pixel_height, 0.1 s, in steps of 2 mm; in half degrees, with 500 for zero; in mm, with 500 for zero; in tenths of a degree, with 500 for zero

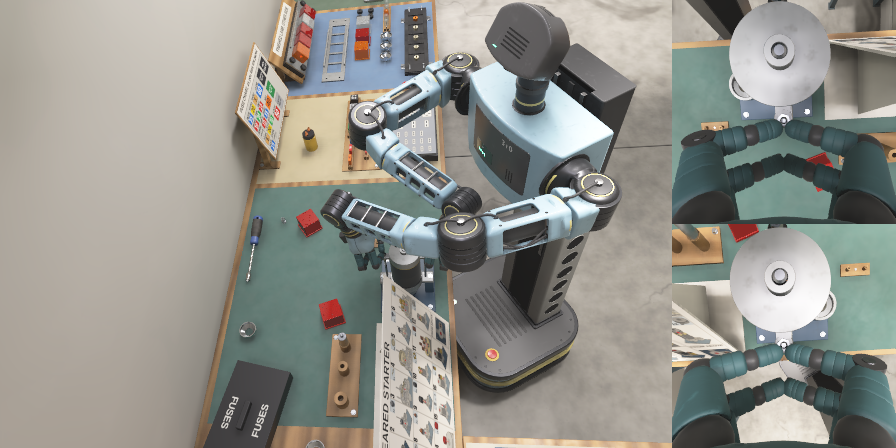R 61 1166 729, -30 95 4, 12 0 99, 1, tips 19 -8 109, 19 9 109, -19 6 108, -19 -6 108. L -78 1167 741, 30 95 -3, -13 1 -99, 1, tips 19 8 109, 19 -9 109, -19 -6 107, -19 6 108. Base. Camera 2124, -13 80 59, 99 16 0

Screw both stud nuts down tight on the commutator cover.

R430259478500567500499t500506496i500491494m500494496r500506496 L378253478500568500499t500495496i500509494m500505496r500494496 B500500500
